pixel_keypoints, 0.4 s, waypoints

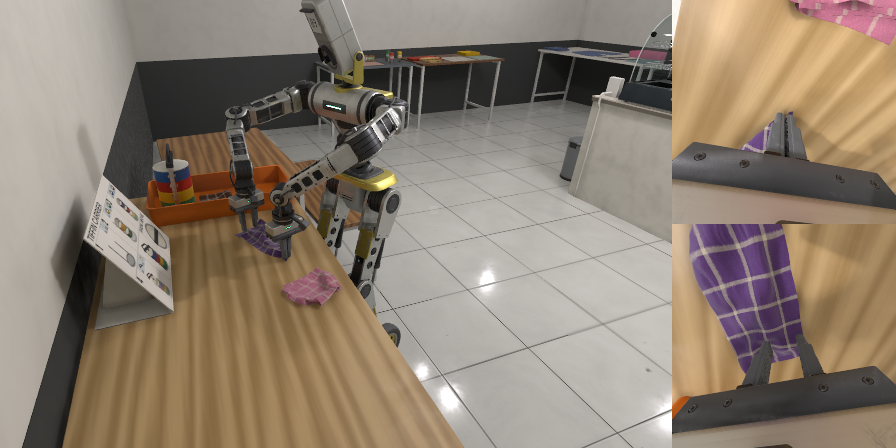R -302 6 1494, 1 87 49, -74 33 -59, 34. L -160 95 1378, 1 88 48, -77 32 -56, 2. Base. Camera 760, 0 -88 -48

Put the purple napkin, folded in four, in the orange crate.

R411461500420503499407511499 L447494500446545498454540502
